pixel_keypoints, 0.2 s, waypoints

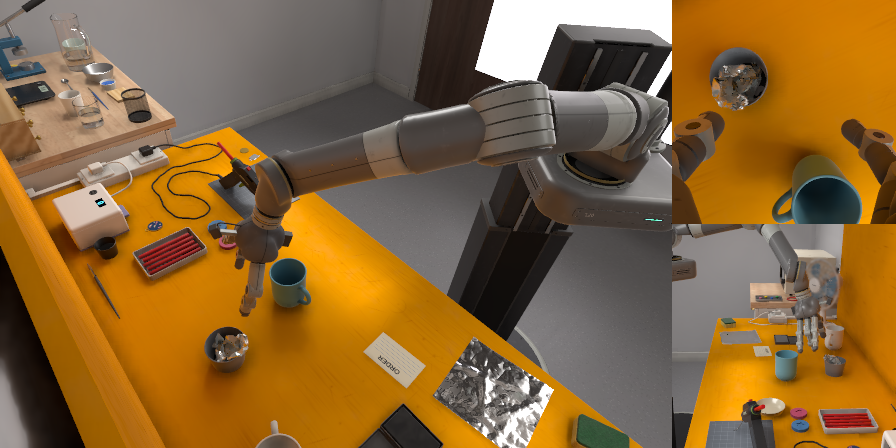R -204 128 908, -37 77 52, -27 -63 73, 110, tips 0 -68 176, 30 125 157, 0 66 178, -30 125 157. Camera 889, 5 -73 -68

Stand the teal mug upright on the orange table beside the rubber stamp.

R442515512421604509417540507t500500500i500500500m500500500r500500500
